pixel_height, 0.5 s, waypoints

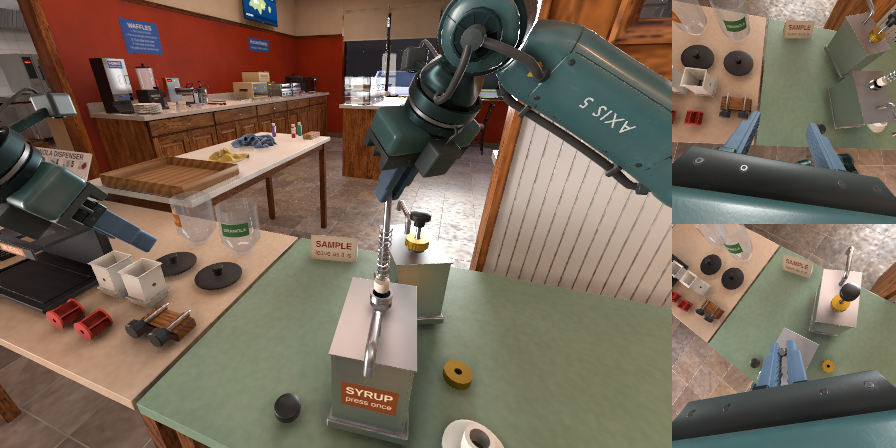R 72 140 384, -23 84 49, 90 -1 44, 9. L -269 182 338, 30 80 52, 88 -1 -48, 64. Base. Head 11 26. Camera 497, 0 44 90, 100 0 0

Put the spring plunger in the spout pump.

R383246269500500500491 L125233314 B500500500
